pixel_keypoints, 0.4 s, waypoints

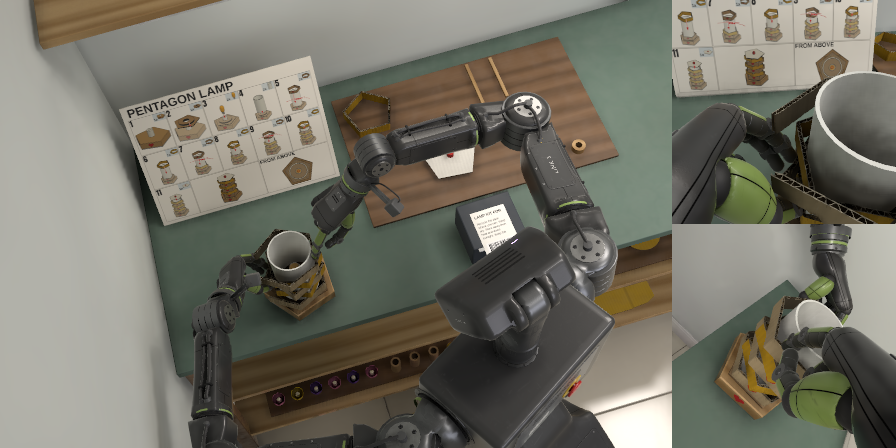R 6 23 1759, 9 46 88, -87 47 -15, 0, tips 33 78 95, 28 110 122, 6 40 65, -10 38 59, -22 38 54. L -145 109 1806, 60 12 79, 45 77 -45, 25, tips 15 -28 124, 24 -68 125, 6 -68 125, -10 -41 61, -22 -40 55. Base. Camera 1740, -9 -46 -88

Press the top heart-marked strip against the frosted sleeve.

R496474499506512499498519500t500500500i500499500m500500500r500500500l500500500 L389571500435592499424562501t500502500i500500500m500499500r500501503l501500502 B500500500
